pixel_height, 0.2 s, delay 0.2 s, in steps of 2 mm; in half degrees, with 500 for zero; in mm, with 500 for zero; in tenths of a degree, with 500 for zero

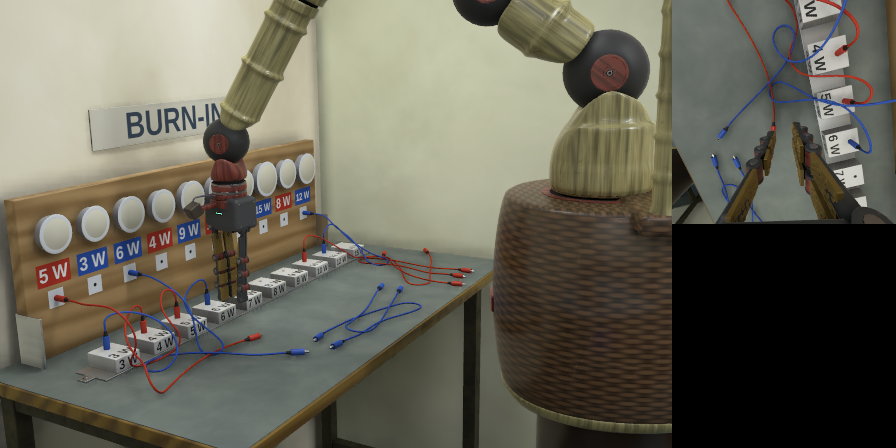R -199 429 1380, 0 100 2, -74 -1 68, 26. Base. Camera 1309, -1 22 98, 100 3 0

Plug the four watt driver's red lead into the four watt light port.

R244315417506511494500 B500500500
